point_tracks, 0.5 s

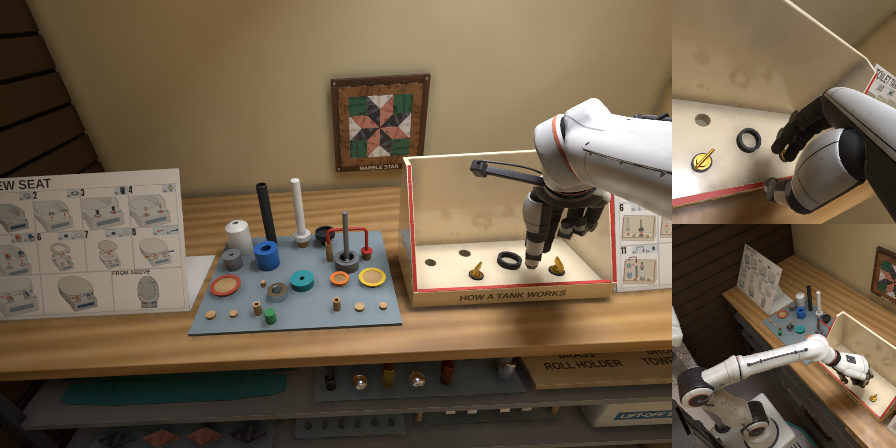R 376 47 634, 12 83 55, 57 -51 65, 34, tips 22 36 177, 34 91 178, 9 92 178, -14 57 94, -30 56 85. Base. Camera 531, -5 -84 -54
0: (549.6, 192.1, 0.568)
1: (532.3, 256.4, 0.616)
2: (537.7, 240.3, 0.652)
3: (0.022, 0.036, 0.177)
4: (0.034, 0.091, 0.178)
5: (0.009, 0.092, 0.178)
6: (-0.014, 0.057, 0.094)
7: (-0.030, 0.056, 0.085)
base: (0.000, 0.000, 0.000)

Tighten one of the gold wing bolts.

0: (557.4, 189.4, 0.571)
1: (544.5, 252.3, 0.621)
2: (540.9, 236.9, 0.656)
3: (0.022, 0.042, 0.177)
4: (0.034, 0.089, 0.178)
5: (0.009, 0.089, 0.177)
6: (-0.015, 0.057, 0.094)
7: (-0.030, 0.056, 0.084)
